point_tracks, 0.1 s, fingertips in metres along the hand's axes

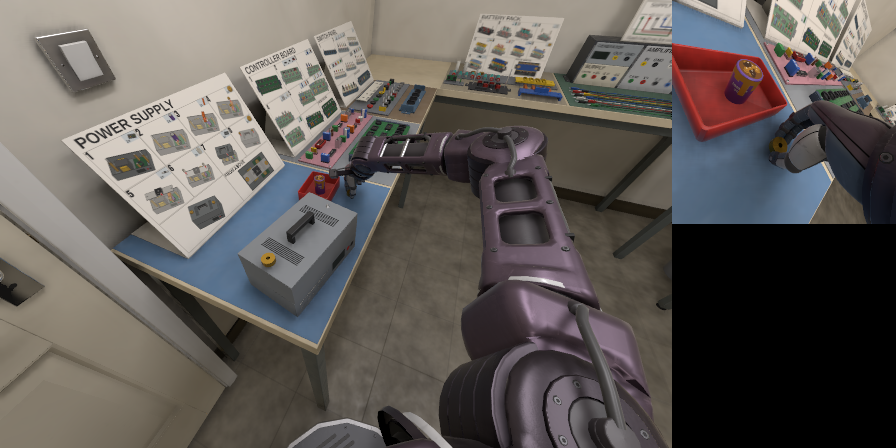R 44 -94 743, 0 70 72, -15 -71 69, 18, tips 13 25 104, 20 55 105, 5 55 105, -9 34 55, -18 33 49. Base. Head -31 46. Camera 482, 0 -70 -72
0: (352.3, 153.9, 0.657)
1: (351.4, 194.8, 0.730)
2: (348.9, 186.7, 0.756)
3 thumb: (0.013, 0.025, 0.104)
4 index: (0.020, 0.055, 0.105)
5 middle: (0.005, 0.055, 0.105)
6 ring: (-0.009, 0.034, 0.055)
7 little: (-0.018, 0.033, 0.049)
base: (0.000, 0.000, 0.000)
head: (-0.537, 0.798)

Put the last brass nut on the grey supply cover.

0: (352.3, 148.7, 0.646)
1: (350.9, 189.1, 0.725)
2: (349.4, 184.4, 0.740)
3 thumb: (0.014, 0.041, 0.098)
4 index: (0.019, 0.047, 0.103)
5 middle: (0.004, 0.046, 0.102)
6 ring: (-0.009, 0.034, 0.053)
7 little: (-0.018, 0.033, 0.048)
